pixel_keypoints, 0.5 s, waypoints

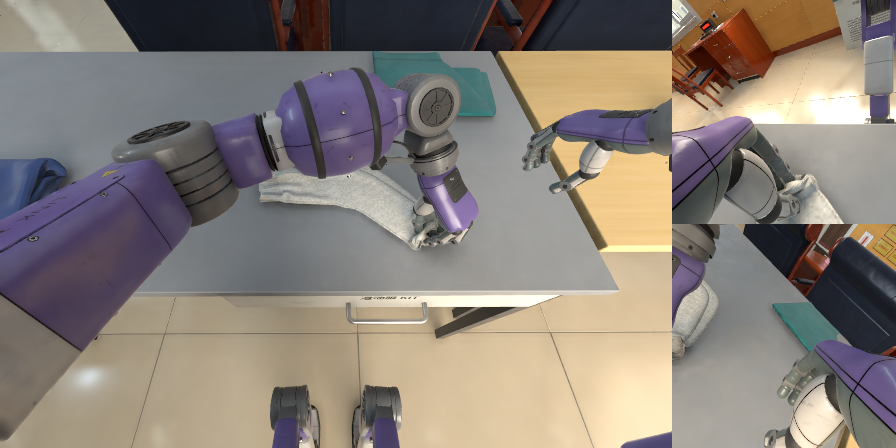R 342 -81 437, 1 50 87, -41 -79 46, 37, tips 15 21 124, 21 72 125, 4 73 125, -12 72 121. L 159 18 468, -5 46 89, -69 -66 30, 11, tips 15 -31 125, 21 -56 126, 4 -58 125, -12 -58 122. Base. Head 0 60. Camera 1191, 0 -50 -87

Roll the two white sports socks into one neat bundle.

R770329499721444498692405502t500499500i500501500m500500500 L616456510581506504590518511t501493499i500508499m500510500r500511500 B500500500 E500499
